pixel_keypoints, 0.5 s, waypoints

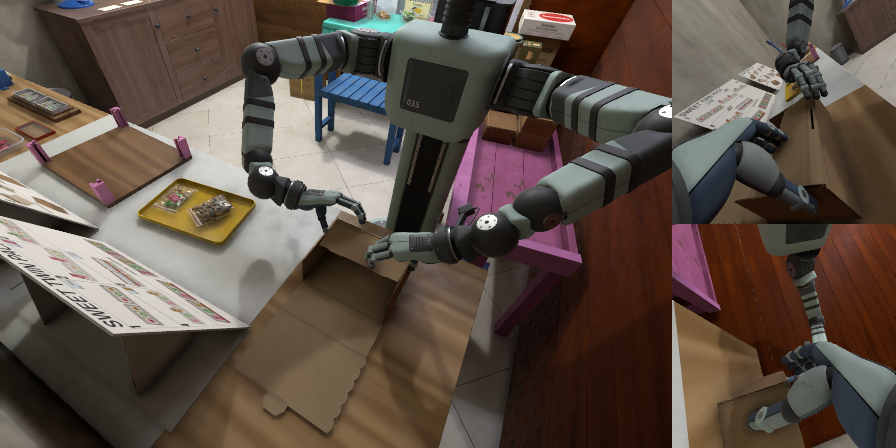R 22 5 707, 54 81 24, 83 -45 -32, 75, tips 15 -6 104, 17 81 105, 4 81 105, -10 82 102. L 108 70 632, -27 50 82, 95 25 16, 75, tips 8 8 103, 17 -78 106, 3 -80 105, -10 -77 102. Base. Camera 1380, 3 -69 -73

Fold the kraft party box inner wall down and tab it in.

R491431553495515499528495517t493511501i500500500m500500501r500500500 L577506505570557500532544508t505488503i500500500m500501501r500500500 B500500500
